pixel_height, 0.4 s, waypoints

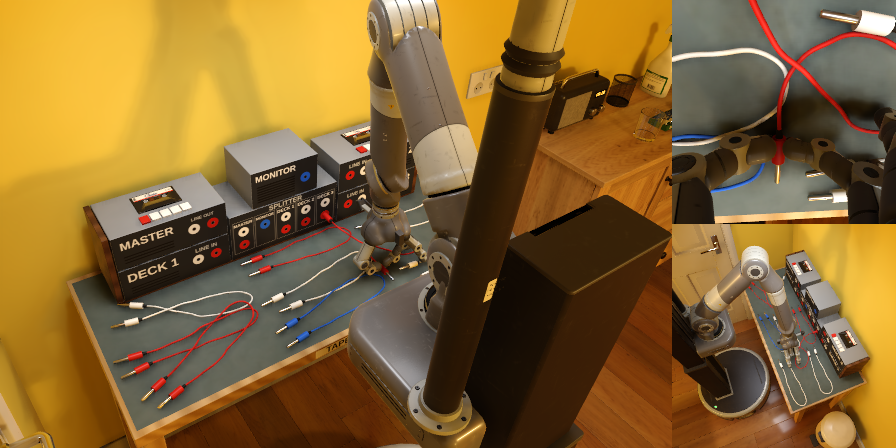R 158 984 1058, 6 100 4, 84 -8 54, 5, tips 0 -19 160, 30 98 175, 0 9 162, -30 102 173. Camera 996, 3 63 78, 100 -4 0

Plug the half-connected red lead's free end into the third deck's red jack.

R382263018500500501495t500522485i500498501m500468476r500495502
